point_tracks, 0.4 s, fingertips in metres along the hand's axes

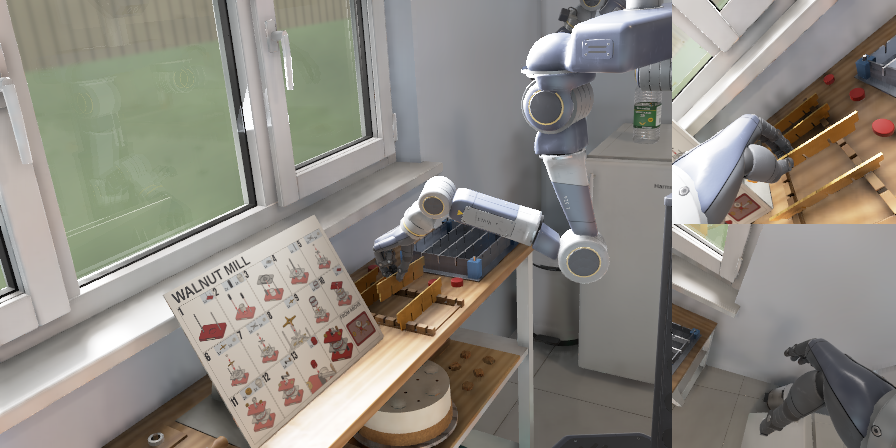R 606 -413 1848, 10 94 33, -65 -19 74, 96, tips 15 -12 123, 21 106 124, 4 106 125, -13 107 122, -28 104 102. L 136 114 1483, 6 93 36, 79 17 -58, 0, tips 15 -40 124, 23 -54 126, 6 -54 125, -10 -41 57, -22 -41 51. Base. Camera 706, -10 -94 -33
0: (552.0, 30.9, 1.808)
1: (570.7, 75.7, 1.805)
2: (533.8, 74.8, 1.890)
3 thumb: (0.015, -0.012, 0.123)
4 index: (0.021, 0.106, 0.124)
5 middle: (0.004, 0.106, 0.125)
6 ring: (-0.013, 0.107, 0.122)
7 little: (-0.028, 0.104, 0.102)
10: (393.9, 224.0, 1.440)
11: (399.3, 274.7, 1.477)
12: (391.7, 272.8, 1.489)
13 thumb: (0.015, -0.040, 0.124)
14 index: (0.023, -0.054, 0.126)
15 middle: (0.006, -0.054, 0.125)
16 ring: (-0.010, -0.041, 0.057)
17 little: (-0.022, -0.041, 0.051)
base: (0.000, 0.000, 0.000)

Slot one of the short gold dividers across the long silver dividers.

0: (552.1, 30.9, 1.808)
1: (570.8, 75.7, 1.805)
2: (533.8, 74.8, 1.891)
10: (405.8, 209.6, 1.495)
11: (411.1, 258.9, 1.532)
12: (405.1, 256.5, 1.547)
13 thumb: (0.015, -0.048, 0.121)
14 index: (0.023, -0.050, 0.123)
15 middle: (0.006, -0.050, 0.123)
16 ring: (-0.010, -0.042, 0.056)
17 little: (-0.021, -0.041, 0.051)
